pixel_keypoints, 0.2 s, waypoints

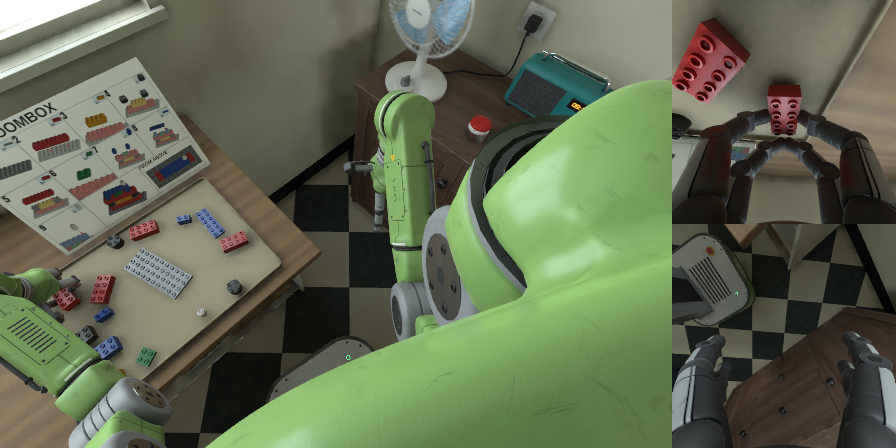R 102 -59 731, -3 44 90, -10 -89 44, 126, tips 18 -74 147, 18 74 147, -18 74 147, -18 -74 147. L -636 152 710, -33 18 93, -64 68 -35, 25, tips 18 20 146, 18 -21 145, -18 -3 146, -18 6 145. Base. Camera 1538, 0 -46 -89

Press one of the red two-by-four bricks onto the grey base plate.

R552415500548503500538423500 L186594479212600485225585478t500474488i500537481m500534474r500466476 B500500500
